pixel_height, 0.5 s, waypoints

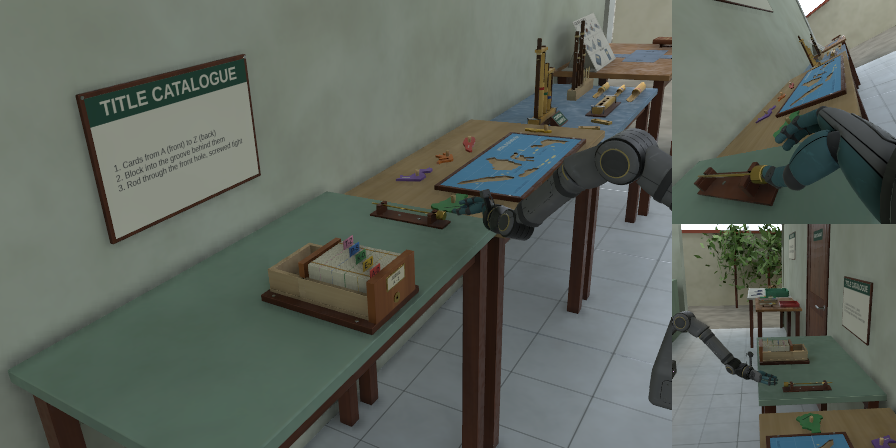R 268 622 1499, -80 22 56, 57 0 82, 31, tips 13 19 104, 20 63 105, 5 63 105. Base. Camera 677, -3 39 92, 100 7 0

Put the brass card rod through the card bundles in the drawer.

R448213036500500500505t500497500i500499500m500500500 B500500500
